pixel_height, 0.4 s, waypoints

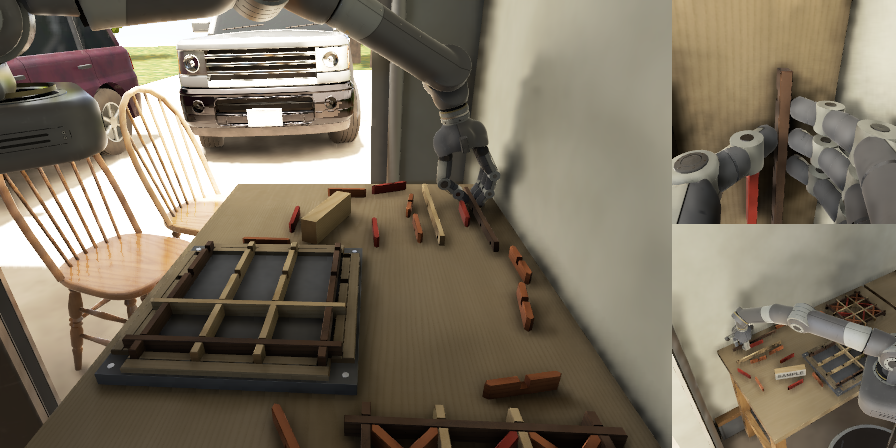R 301 366 887, 29 96 -2, 95 -29 -7, 8, tips 0 -17 176, 30 13 178, 0 14 178, -30 13 178. Base. Camera 396, -1 44 90, 100 3 0

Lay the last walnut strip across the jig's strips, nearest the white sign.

R470181059500502500492t500509497i500495498m500497500r500495499 B500500500
